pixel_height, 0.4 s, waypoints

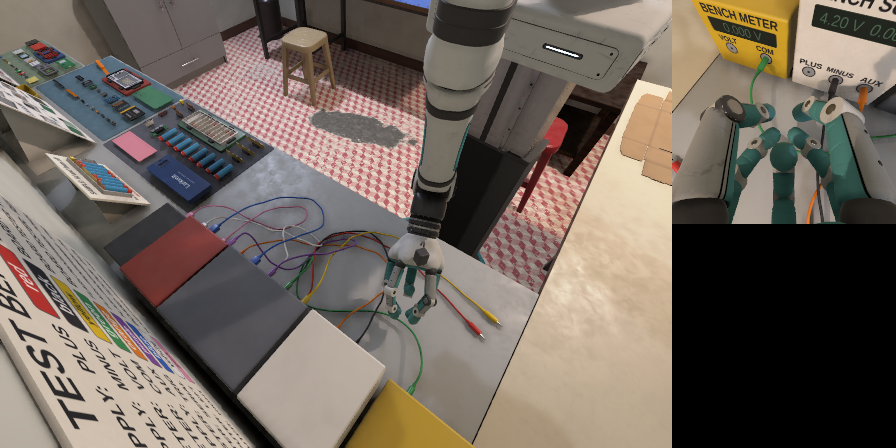R 113 589 227, -23 62 -75, -42 64 65, 25, tips 0 -29 147, 27 -9 146, 7 10 147, 12 -17 93, -12 -3 147. Base. Camera 669, -2 80 60, 100 3 0

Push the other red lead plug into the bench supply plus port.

R440304075501448499501t500500500i500500500m500500500r500500500l500500500 B500500500
